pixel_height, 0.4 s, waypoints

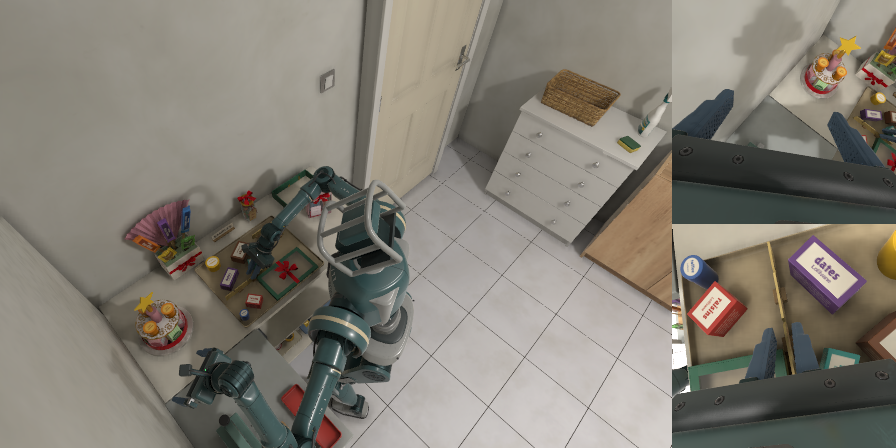R -310 1438 826, -42 81 -41, -70 0 71, 20. L -346 1059 311, -71 67 22, 30 0 96, 110. Base. Camera 1494, 2 80 60, 100 -2 0

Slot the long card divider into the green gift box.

R251275036500500502500 L189375434 B500500500
